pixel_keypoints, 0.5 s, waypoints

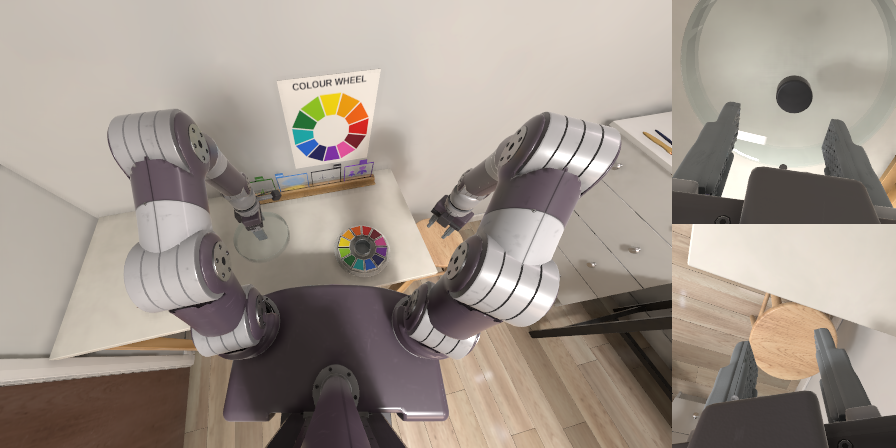R 337 15 736, 0 50 87, -68 -64 36, 46. L -256 12 767, 1 49 87, -28 -84 47, 65. Base. Head 0 60. Camera 1560, 0 -50 -87

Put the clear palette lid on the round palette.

R618475500 L409474499419488499422519499
